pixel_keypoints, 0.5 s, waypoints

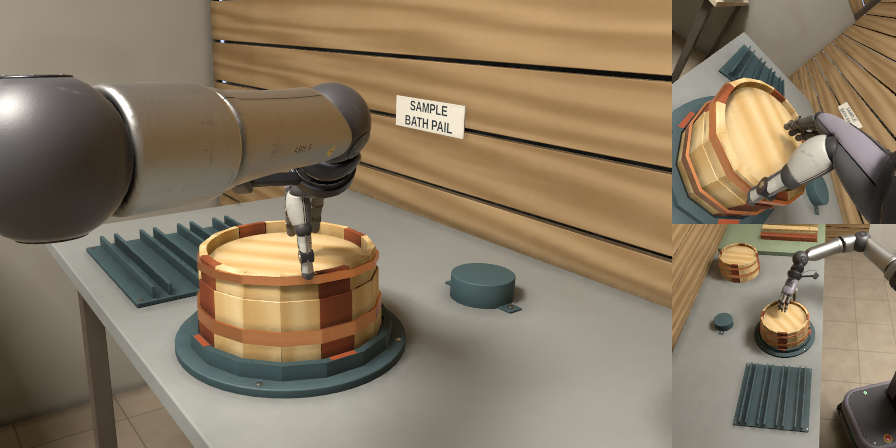R -39 27 772, -3 90 44, -18 -44 88, 81, tips 12 -12 103, 18 89 104, 3 89 105, -11 90 102. Base. Camera 380, 0 -96 -29

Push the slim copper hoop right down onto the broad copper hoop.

R467407497472590504460521502t501502501i500499500m500500500r500500500 B500500500
